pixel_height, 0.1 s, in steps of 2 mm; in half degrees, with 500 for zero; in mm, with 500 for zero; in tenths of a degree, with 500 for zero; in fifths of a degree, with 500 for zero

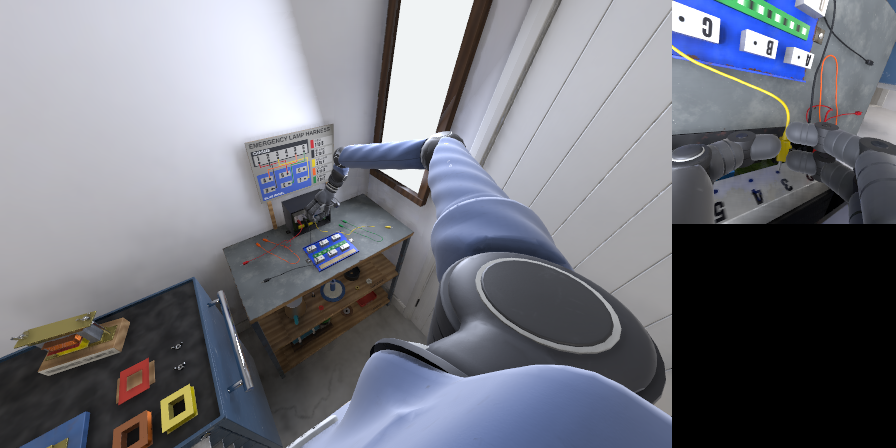R -116 736 855, -50 82 -28, -60 -56 -57, 4, tips 0 -15 159, 15 11 160, -15 13 160. Base. Head -41 41. Camera 1642, 0 67 75, 100 0 0

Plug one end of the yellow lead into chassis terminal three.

R311219452500500499496t500503499i500498499m500497499 B500500500
